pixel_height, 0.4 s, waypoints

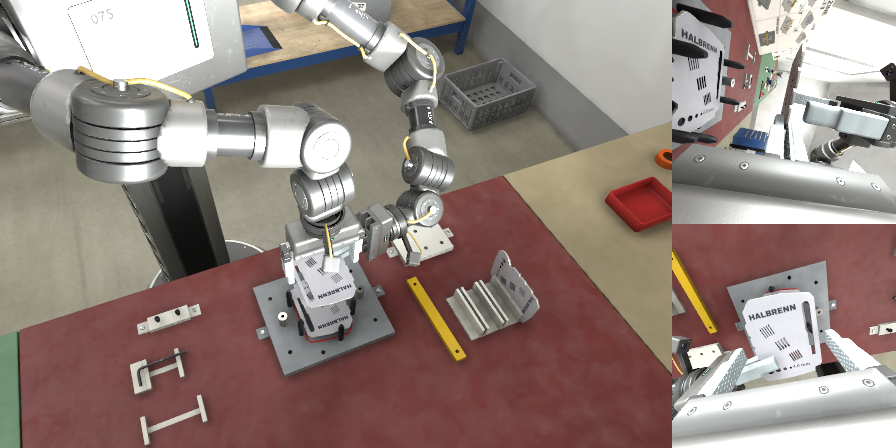R -9 732 478, 0 100 1, -92 0 -38, 110. L 6 756 518, -84 0 -54, 0 -100 -1, 4. Camera 911, 2 79 61, 100 -2 0

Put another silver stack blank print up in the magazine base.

R321269163500500500500 L330253155499500500496
